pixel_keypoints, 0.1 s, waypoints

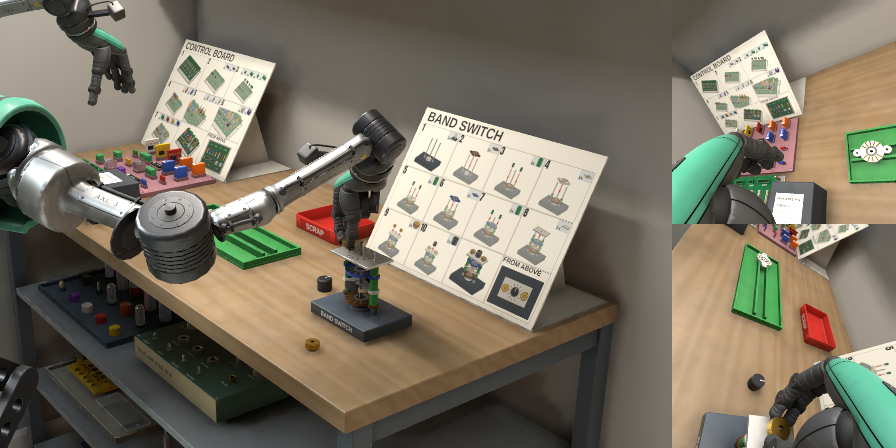R 21 23 1541, -1 94 34, -24 -33 91, 13, tips 16 33 124, 24 61 124, 6 62 125, -10 42 57, -22 42 51. L -425 -248 1823, -1 94 34, -39 31 -87, 96, tips 15 12 123, 21 -106 124, 4 -106 125, -13 -107 122, -28 -104 102. Base. Camera 1525, 1 -94 -34

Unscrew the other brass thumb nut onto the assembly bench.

R513413500513524504510517497t499506498i500498499m500498499r500499500l500500499 L272208500 B500501500
